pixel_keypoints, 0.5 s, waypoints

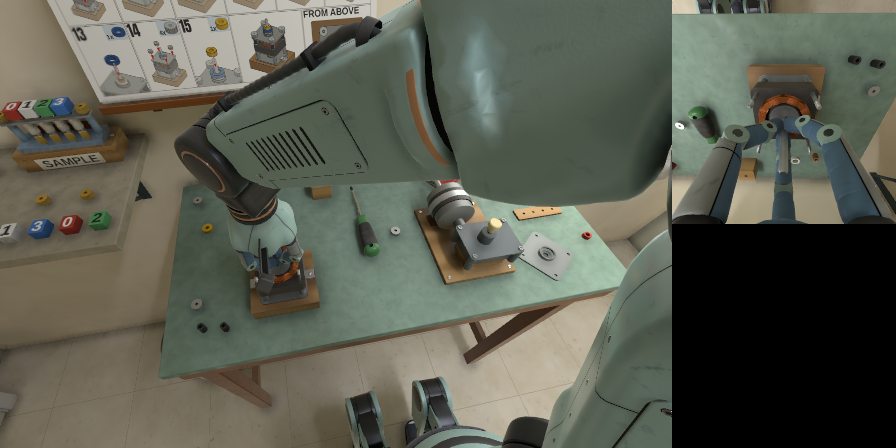R -101 56 517, 1 52 85, -94 -27 18, 3, tips 0 -8 146, 9 3 146, -10 5 146. Base. Camera 571, 0 -59 -81

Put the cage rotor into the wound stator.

R425494509445553508435548507t500499500i501500500m499501500
